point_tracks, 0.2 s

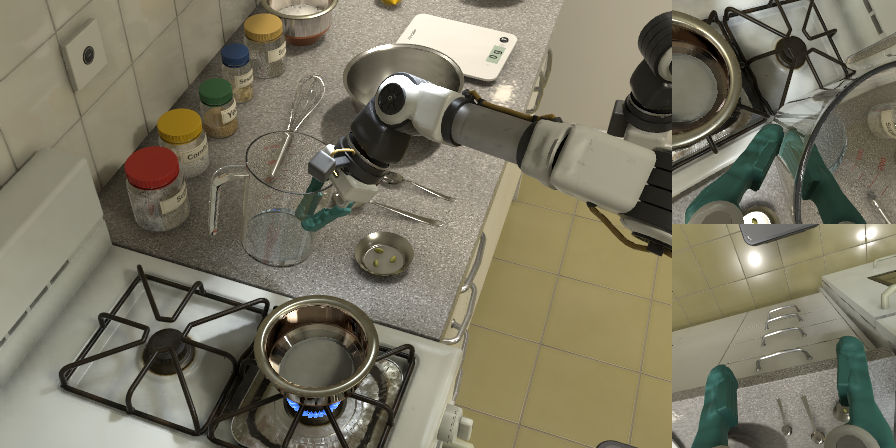R 391 -69 1082, 1 69 72, -36 67 -64, 72. L -33 -9 1029, -61 66 43, -46 -74 48, 2. Camera 939, -1 -70 -72
0: (655.6, 97.3, 0.996)
1: (635.7, 149.0, 1.112)
2: (626.7, 193.2, 1.053)
10: (368.6, 148.3, 0.977)
11: (304.8, 209.1, 1.035)
12: (312.7, 222.1, 1.024)

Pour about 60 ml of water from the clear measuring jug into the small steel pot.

0: (655.7, 97.2, 0.996)
1: (635.7, 149.0, 1.112)
2: (626.7, 193.1, 1.053)
10: (370.7, 145.9, 1.012)
11: (318.8, 208.4, 1.079)
12: (326.2, 219.3, 1.069)
